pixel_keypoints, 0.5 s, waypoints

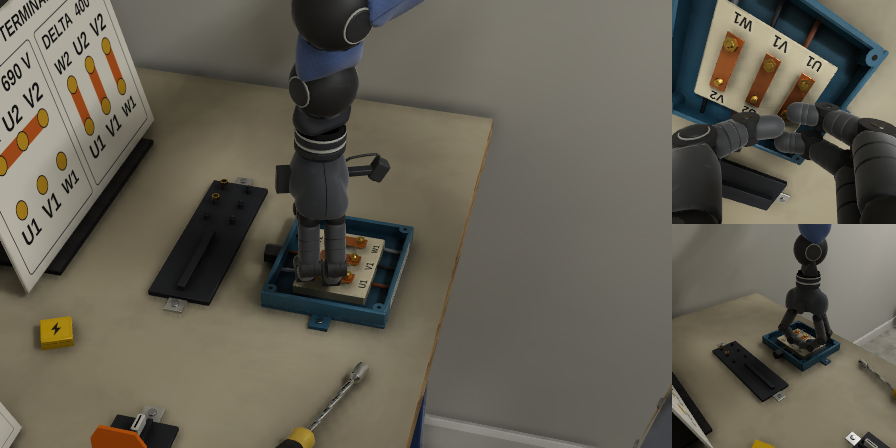R -29 55 1393, -6 80 59, 18 59 -78, 0, tips 0 -11 159, 15 12 161, -15 1 156. Base. Camera 1718, 2 -80 -60

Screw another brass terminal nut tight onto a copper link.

R482448500484557501472567504t500515490i500486491m500497497 B500500500
